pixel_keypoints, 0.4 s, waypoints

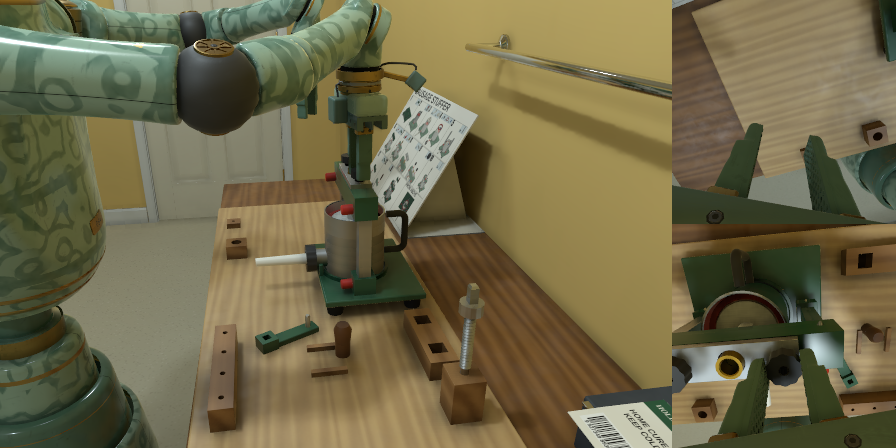R 37 -86 822, 1 92 39, 29 37 -88, 27. L -61 -241 1119, 1 92 39, -38 37 -85, 36. Base. Camera 485, -1 -92 -39

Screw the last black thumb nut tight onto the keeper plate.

R523302500521413497523424504 L469242500 B500500500
